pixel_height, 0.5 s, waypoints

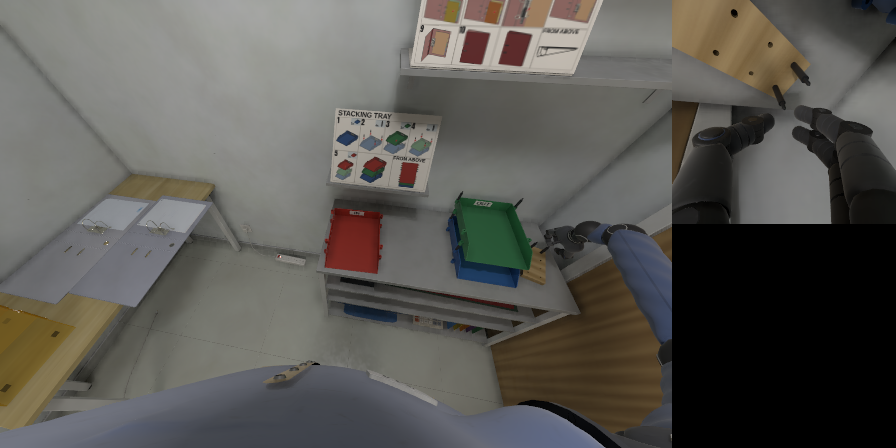R 1003 867 574, 39 85 35, -15 -32 94, 24, tips 0 -24 176, 15 22 178, -15 22 178. Base. Camera 979, -1 78 63, 100 1 0

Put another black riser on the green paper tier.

R548248066500501500501t500500500i500500500m500500500 B500500500
